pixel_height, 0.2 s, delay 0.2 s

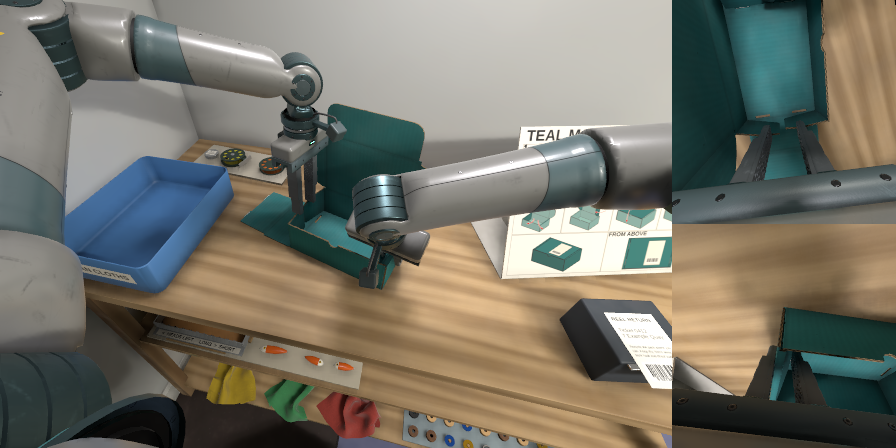R 119 489 403, 22 88 42, -87 -1 50, 24. L -67 443 520, -3 100 -4, -49 -5 -87, 40. Base. Head 24 44. Camera 525, 1 70 71, 100 -1 0

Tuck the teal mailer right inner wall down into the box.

R394255042499500499485 L303204074499500500502 E501500
